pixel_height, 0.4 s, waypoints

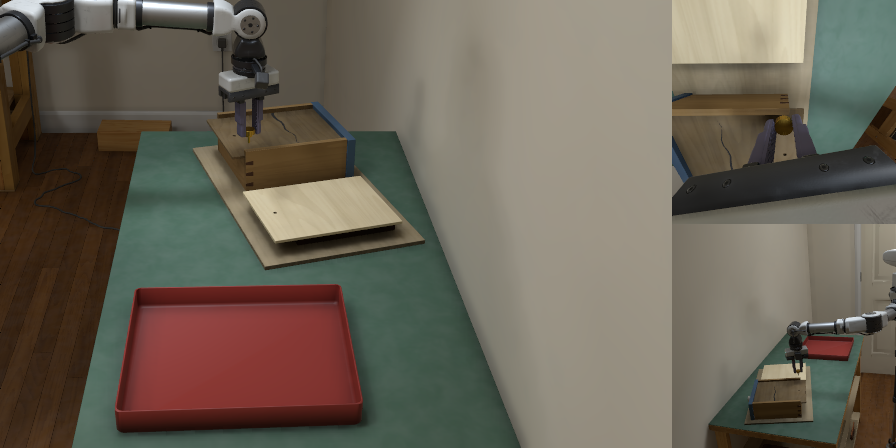R -145 720 1703, -1 100 1, -83 0 -56, 23. Base. Camera 865, 2 48 88, 100 -4 0

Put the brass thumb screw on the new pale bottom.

R271168123499521500477
